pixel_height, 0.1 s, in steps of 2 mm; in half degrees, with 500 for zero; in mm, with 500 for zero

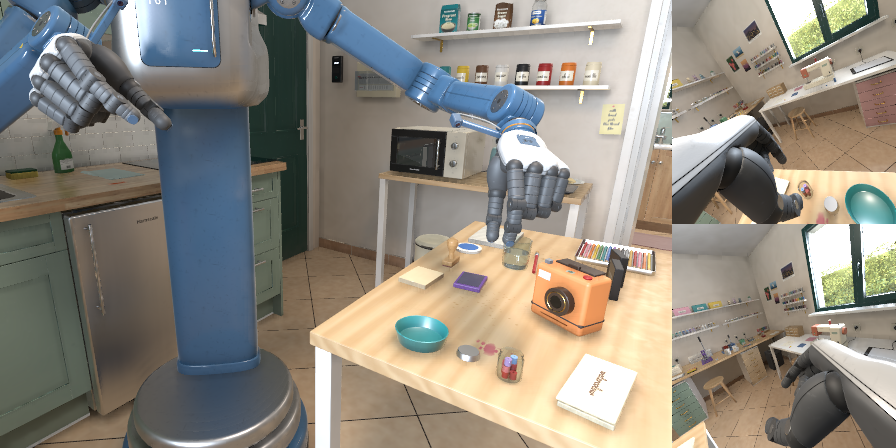R -264 27 603, 77 61 -19, -11 -17 -98, 36, tips 22 26 177, 21 106 178, 9 62 106, -14 58 94, -31 56 85. L 288 218 699, -17 96 -24, 4 25 97, 36, tips 22 -27 177, 21 -106 178, 9 -62 106, -14 -57 94, -30 -56 85. Camera 1239, 0 28 96, 100 -1 0

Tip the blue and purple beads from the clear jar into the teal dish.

R142115606500500500501t500500500i500500500m500500500r500500500l501500500 L505247501504513493501t500500500i500500500m500500500r500500500l500500500
